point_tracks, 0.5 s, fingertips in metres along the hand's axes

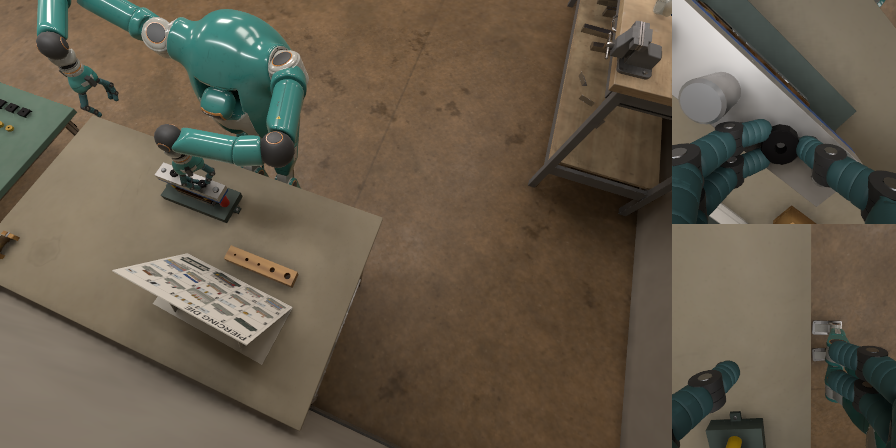R -802 -414 1201, 2 40 92, 37 -85 36, 62, tips 0 -40 145, 12 39 147, -12 39 147. L -445 -139 1150, 3 40 92, 95 -29 10, 16, tips 0 17 144, 12 -16 146, -12 -17 146. Base. Camera 1983, -2 -40 -92
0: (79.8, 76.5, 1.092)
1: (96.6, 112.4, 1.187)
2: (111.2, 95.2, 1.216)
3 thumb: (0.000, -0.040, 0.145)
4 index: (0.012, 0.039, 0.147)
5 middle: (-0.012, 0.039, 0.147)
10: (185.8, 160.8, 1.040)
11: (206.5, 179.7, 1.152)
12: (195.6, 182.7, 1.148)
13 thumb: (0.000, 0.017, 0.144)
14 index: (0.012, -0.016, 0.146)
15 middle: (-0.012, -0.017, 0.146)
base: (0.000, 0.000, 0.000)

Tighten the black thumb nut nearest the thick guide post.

0: (79.9, 76.4, 1.092)
1: (96.6, 112.4, 1.186)
2: (111.3, 95.1, 1.217)
10: (184.1, 158.4, 1.027)
11: (205.0, 174.7, 1.143)
12: (194.3, 183.5, 1.131)
13 thumb: (0.000, 0.021, 0.145)
14 index: (0.012, -0.021, 0.146)
15 middle: (-0.012, -0.021, 0.147)
